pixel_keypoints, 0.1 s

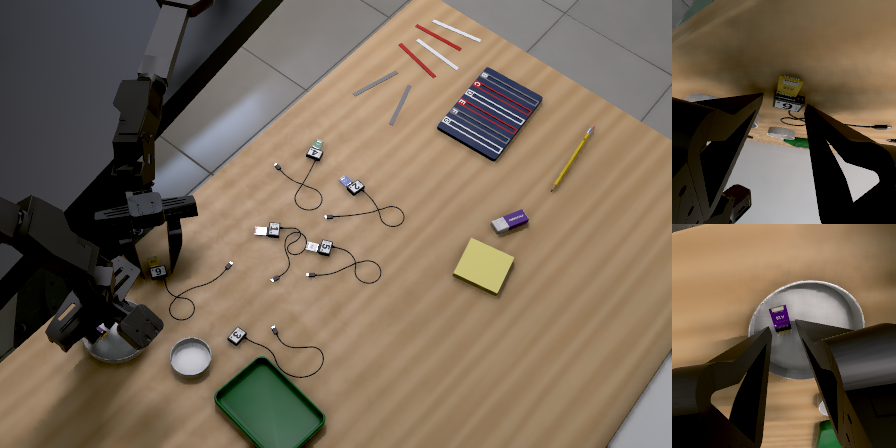R -344 158 1372, -7 54 84, 56 -67 48, 24. L -276 70 1438, 11 94 31, 96 -18 20, 40. Camera 1279, 7 -54 -84

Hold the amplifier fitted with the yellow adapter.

R255601500256677499278641501 L307456500333563498310570502
